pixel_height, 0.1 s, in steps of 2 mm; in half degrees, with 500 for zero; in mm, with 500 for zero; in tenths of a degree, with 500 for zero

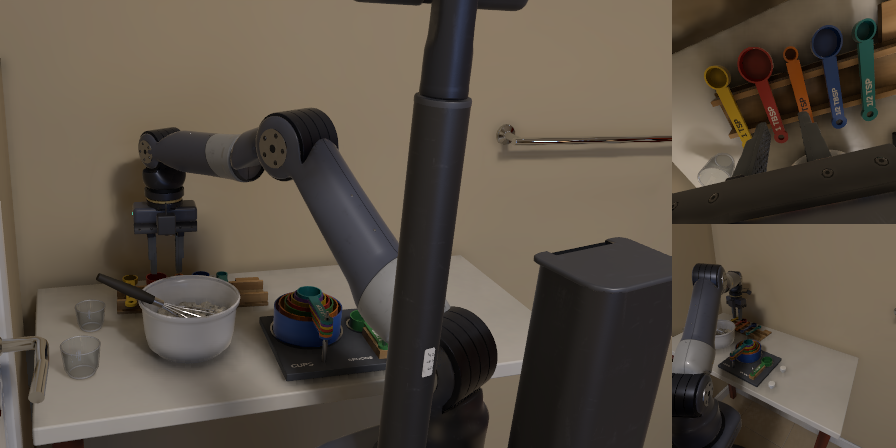R -276 571 1264, 2 100 -1, 96 -1 27, 34. Base. Camera 1491, 2 35 94, 100 -7 0

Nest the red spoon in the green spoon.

R156264458501500501500 B500500500
